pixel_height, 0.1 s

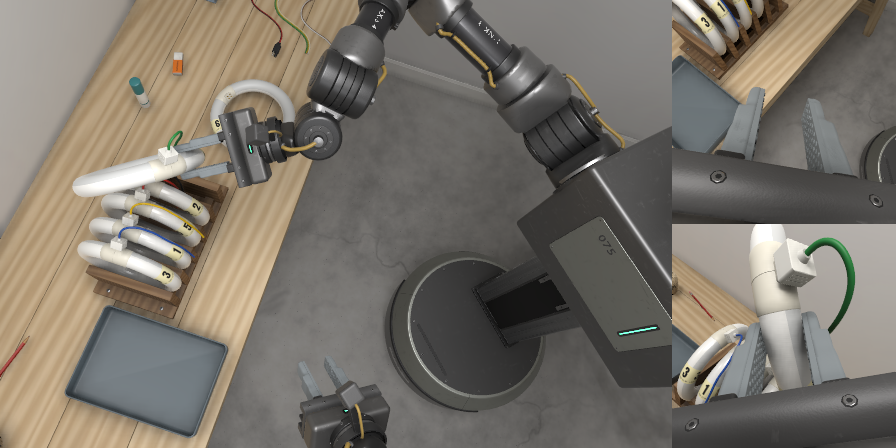R -164 740 339, -96 22 -18, -27 -52 81, 29. L 43 787 36, -34 65 68, 94 27 22, 32. Camera 1141, 9 95 31, 100 -9 0

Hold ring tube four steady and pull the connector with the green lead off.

R207194389523472505471 L316368355
